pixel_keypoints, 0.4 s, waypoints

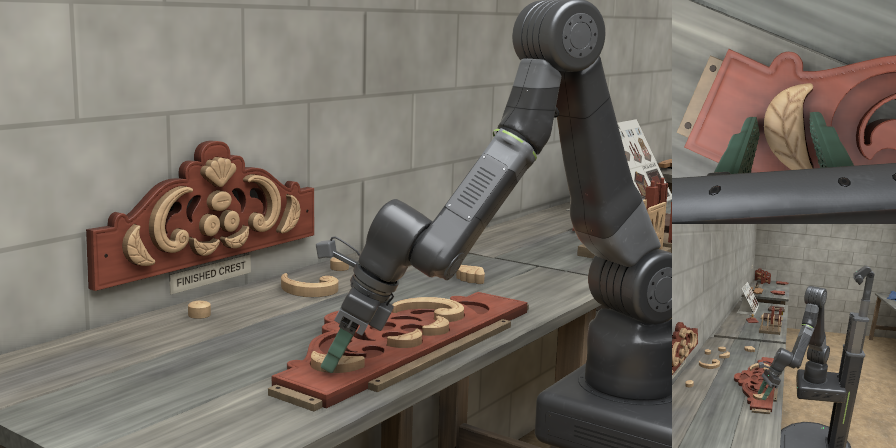R -3 202 1395, -43 86 28, 20 -21 96, 47. Base. Camera 533, 1 -98 -21

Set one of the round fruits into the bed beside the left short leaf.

R537567499497679494508654503 B500500500
